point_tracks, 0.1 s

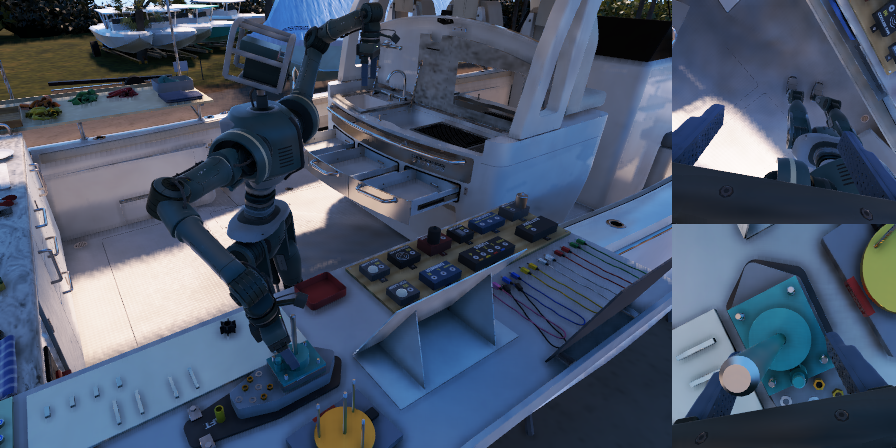R -108 287 989, 33 75 57, 34 47 -82, 78. L 116 -512 1525, 0 86 51, -31 48 -82, 110. Base. Camera 865, 0 -86 -51
0: (265.8, 315.3, 0.920)
1: (282.8, 334.0, 1.029)
2: (293.4, 364.3, 0.949)
10: (369.3, 41.0, 1.464)
11: (363.3, 81.6, 1.471)
12: (372.4, 74.0, 1.578)
base: (0.000, 0.000, 0.000)

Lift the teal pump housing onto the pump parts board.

0: (267.7, 314.6, 0.927)
1: (287.9, 332.2, 1.034)
2: (297.7, 362.3, 0.954)
10: (369.3, 41.0, 1.464)
11: (363.3, 81.6, 1.471)
12: (372.4, 73.9, 1.578)
